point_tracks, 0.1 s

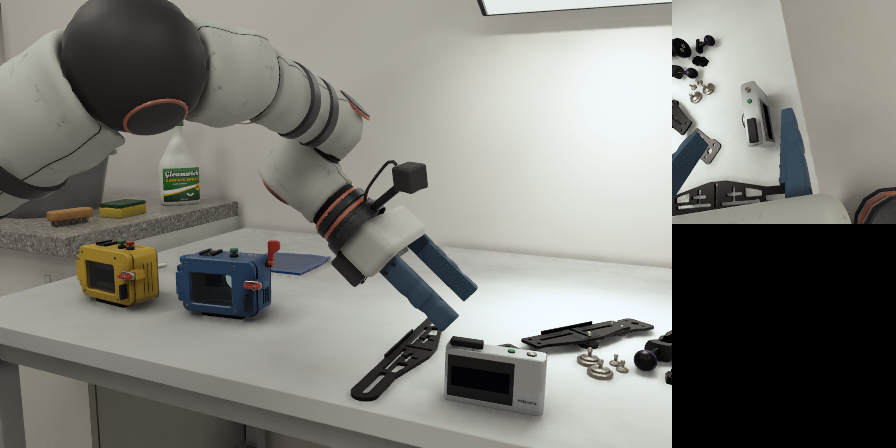R 105 88 584, 70 70 -18, -39 16 -91, 96. Camera 298, 0 -98 -17
0: (356.3, 227.1, 0.605)
1: (454.6, 296.5, 0.637)
2: (427.5, 331.6, 0.532)

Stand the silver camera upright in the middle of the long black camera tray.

0: (366.8, 241.8, 0.625)
1: (454.7, 316.3, 0.641)
2: (438.9, 340.3, 0.572)
